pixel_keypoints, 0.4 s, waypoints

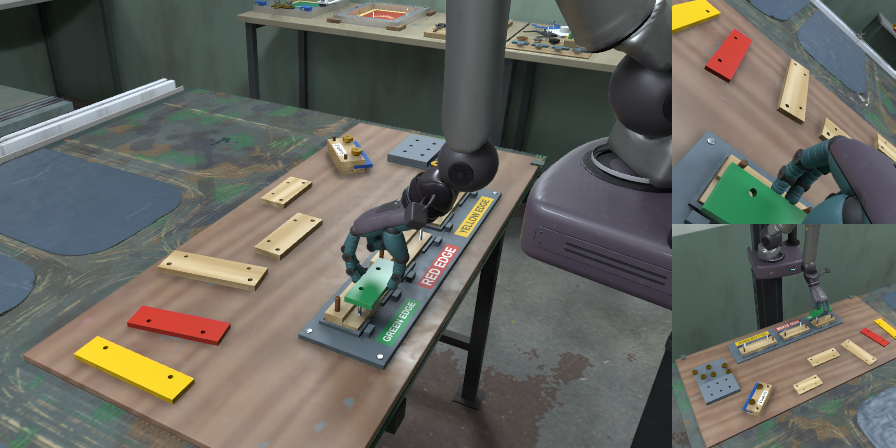R 57 79 921, -2 87 50, -88 -25 40, 40, tips 15 18 124, 24 72 126, 6 72 125, -10 42 56, -22 42 51. Base. Camera 602, 1 -87 -50

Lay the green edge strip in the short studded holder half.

R541476500550586505523573498t501512498i499493499m500495499r500499501l500500500 B500500500
